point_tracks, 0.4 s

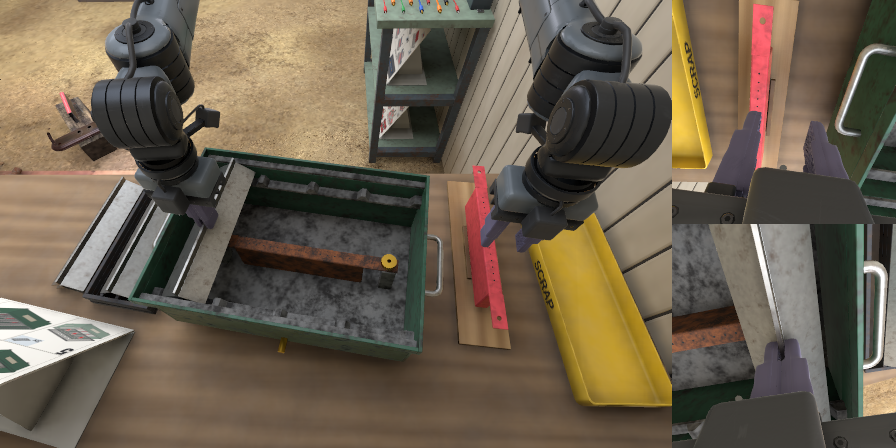R -207 -11 540, 1 52 86, -98 -14 10, 4. L 239 19 477, 1 51 86, -98 -14 10, 38. Base. Camera 640, -1 -51 -86
0: (173.9, 166.6, 0.437)
1: (212.4, 217.2, 0.539)
2: (198.4, 215.1, 0.541)
10: (549.2, 184.7, 0.374)
11: (482.9, 233.4, 0.480)
12: (525.5, 239.5, 0.474)
base: (0.000, 0.000, 0.000)

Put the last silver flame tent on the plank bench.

0: (113.0, 134.1, 0.404)
1: (165.1, 194.4, 0.506)
2: (152.7, 192.6, 0.508)
10: (549.0, 184.8, 0.374)
11: (482.7, 233.6, 0.480)
12: (525.3, 239.7, 0.474)
